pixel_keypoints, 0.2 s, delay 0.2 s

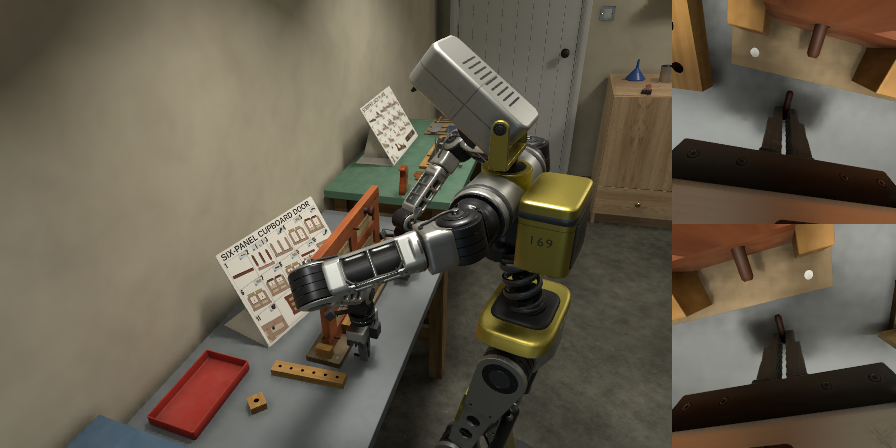R 231 170 1606, 9 87 48, 40 -47 79, 7. L 78 350 1304, 9 87 48, 40 -47 79, 7. Base. Camera 947, -9 -87 -48

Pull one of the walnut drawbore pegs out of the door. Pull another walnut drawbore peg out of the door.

R567529500566580497570570503 L525640500530685503525700496 B500500500
